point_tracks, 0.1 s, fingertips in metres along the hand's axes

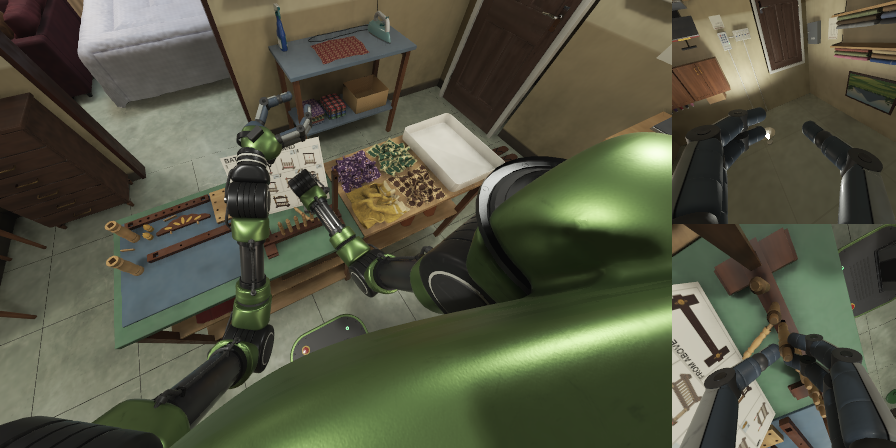R -108 -67 939, 0 53 85, 8 84 -53, 4, tips 0 -12 144, 12 13 146, -12 6 146. L -88 -262 498, 64 -75 15, -76 -64 5, 39, tips 0 29 145, 12 -28 146, -12 -27 146. Base. Head -26 61. Camera 942, 0 -48 -88
0: (306.0, 188.1, 0.838)
1: (309.2, 204.9, 0.945)
2: (309.3, 209.4, 0.933)
3 thumb: (0.000, -0.012, 0.144)
4 index: (0.012, 0.013, 0.146)
5 middle: (-0.012, 0.006, 0.146)
10: (258.1, 142.9, 0.480)
11: (285.4, 97.0, 0.499)
12: (305.7, 113.5, 0.496)
13 thumb: (0.000, 0.029, 0.145)
14 index: (0.012, -0.028, 0.146)
15 middle: (-0.012, -0.027, 0.146)
base: (0.000, 0.000, 0.000)
head: (-0.449, 1.067)

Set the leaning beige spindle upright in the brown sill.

0: (306.3, 188.9, 0.839)
1: (309.5, 206.0, 0.946)
2: (309.6, 209.8, 0.935)
3 thumb: (0.000, -0.001, 0.140)
4 index: (0.012, 0.000, 0.141)
5 middle: (-0.012, 0.002, 0.144)
10: (258.2, 142.9, 0.480)
11: (285.5, 96.9, 0.499)
12: (305.8, 113.5, 0.497)
head: (-0.447, 1.067)
